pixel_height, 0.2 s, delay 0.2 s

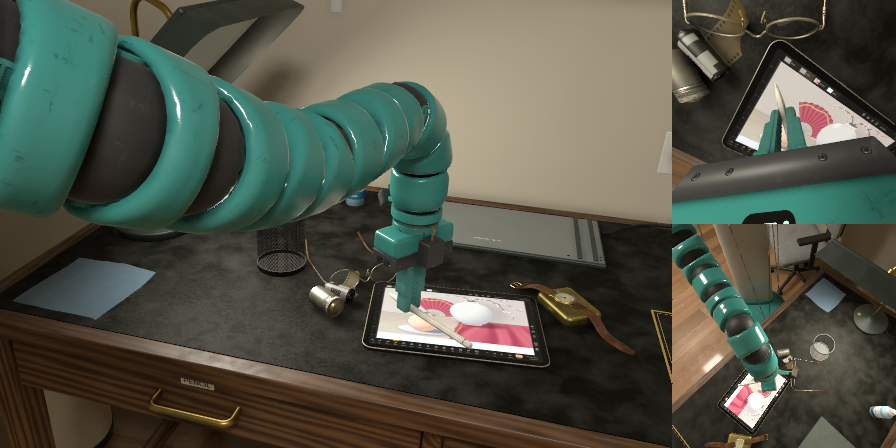R 117 494 798, -1 100 0, 80 1 60, 9. Camera 513, 1 42 91, 100 -2 0

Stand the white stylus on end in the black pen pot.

R405273061510501505491
